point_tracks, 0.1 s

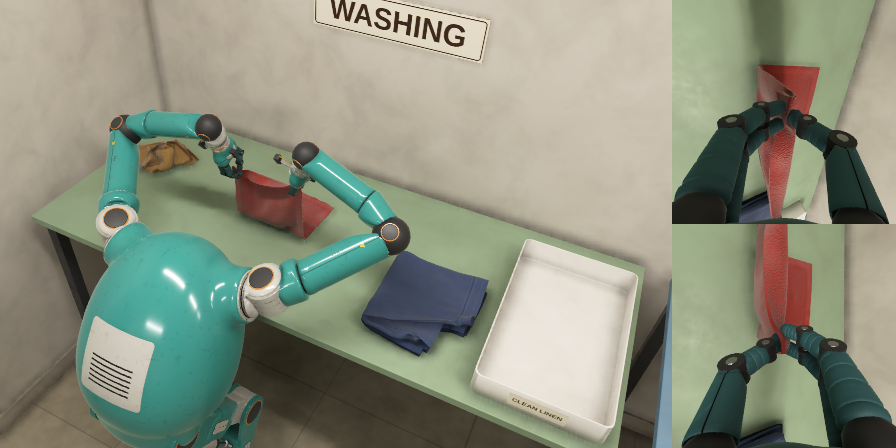R -113 -113 1728, -16 25 95, 41 -86 30, 0, tips 0 -6 146, 12 4 148, -12 6 147. L -302 -166 1819, 18 41 89, 42 -86 31, 0, tips 0 11 146, 12 -5 146, -12 -7 147. Base. Camera 1297, 3 -75 -66
0: (300.4, 170.2, 1.613)
1: (294.5, 187.0, 1.725)
2: (297.5, 181.2, 1.731)
3: (0.000, -0.006, 0.146)
4: (0.012, 0.004, 0.148)
5: (-0.012, 0.006, 0.147)
10: (222.6, 148.4, 1.712)
11: (237.9, 166.0, 1.823)
12: (234.8, 171.6, 1.816)
13: (0.000, 0.011, 0.146)
14: (0.012, -0.005, 0.146)
15: (-0.012, -0.007, 0.147)
base: (0.000, 0.000, 0.000)

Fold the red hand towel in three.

0: (297.5, 178.3, 1.617)
1: (290.1, 198.0, 1.723)
2: (293.3, 192.3, 1.731)
3: (0.000, 0.012, 0.137)
4: (0.012, -0.012, 0.140)
5: (-0.012, -0.008, 0.141)
10: (220.4, 155.8, 1.716)
11: (233.9, 176.5, 1.822)
12: (230.6, 181.6, 1.815)
13: (0.000, -0.006, 0.137)
14: (0.012, 0.006, 0.141)
15: (-0.012, 0.007, 0.141)
